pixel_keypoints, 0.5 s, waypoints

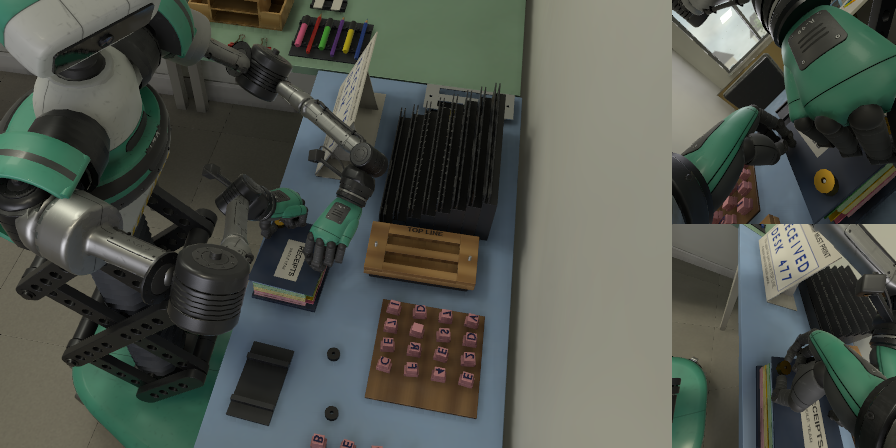R -109 6 1415, -1 62 79, 69 -56 45, 11, tips 17 28 107, 18 64 107, 7 43 72, -10 40 64, -21 39 58. L -35 77 1343, -18 81 56, 48 -42 77, 0, tips 16 -55 119, 26 -48 122, 4 -46 120, -10 -41 61, -22 -41 54. Base. Camera 1184, 0 -61 -79

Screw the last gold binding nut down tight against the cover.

R442446500442509502448499500t501506497i501494498m500500499r500501499l500500499 L492486505485556507477566504t493513504i502497502m500493504r500500500l500500500
